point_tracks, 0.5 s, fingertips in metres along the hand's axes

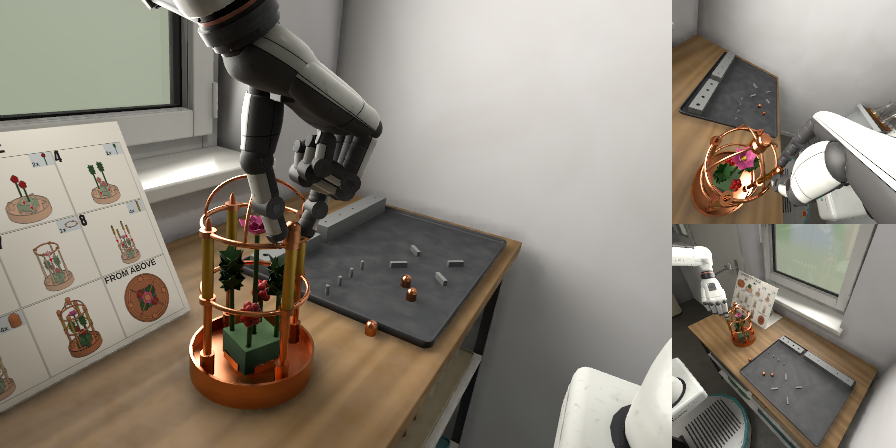R -43 -3 499, -11 93 35, 81 -12 57, 5, tips 21 47 177, 23 83 178, 9 64 89, -14 61 79, -31 60 72. Base. Camera 412, 11 -93 -36
0: (304.3, 104.2, 0.458)
1: (283.5, 221.9, 0.492)
2: (304.0, 219.2, 0.507)
3 thumb: (0.021, 0.047, 0.177)
4 index: (0.023, 0.083, 0.178)
5 middle: (0.009, 0.064, 0.089)
6 ring: (-0.014, 0.061, 0.079)
7 little: (-0.031, 0.060, 0.072)
base: (0.000, 0.000, 0.000)

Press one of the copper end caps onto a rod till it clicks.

0: (306.5, 84.1, 0.452)
1: (277.8, 205.5, 0.481)
2: (312.9, 201.7, 0.506)
3 thumb: (0.021, 0.033, 0.177)
4 index: (0.021, 0.099, 0.178)
5 middle: (0.009, 0.061, 0.095)
6 ring: (-0.014, 0.059, 0.084)
7 little: (-0.031, 0.058, 0.076)
